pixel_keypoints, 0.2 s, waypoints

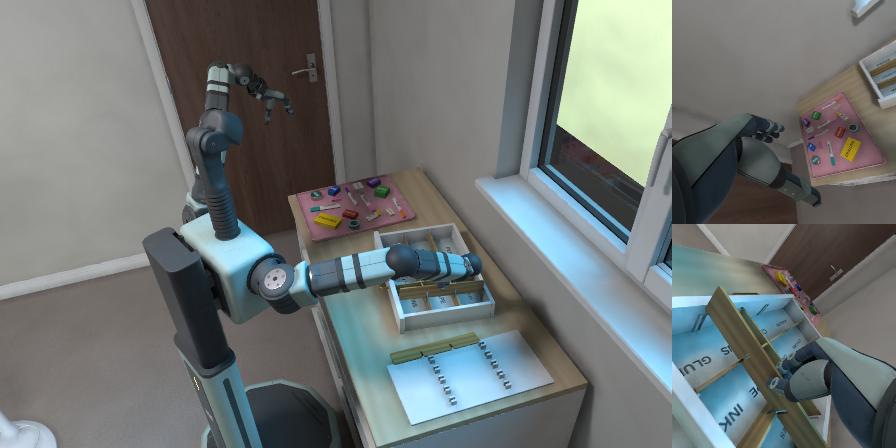R 331 192 1664, 1 76 65, -31 -61 73, 0, tips 14 31 104, 18 44 106, 3 43 104, -11 39 102. L -190 -356 1773, 9 79 60, -76 44 -47, 81, tips 13 10 103, 18 -89 104, 3 -89 105, -11 -90 102. Base. Camera 2025, -9 -79 -60

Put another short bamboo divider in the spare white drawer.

R607552502605594504603591500t498508497i500493497m500501500r501499499 L437288500 B500500500
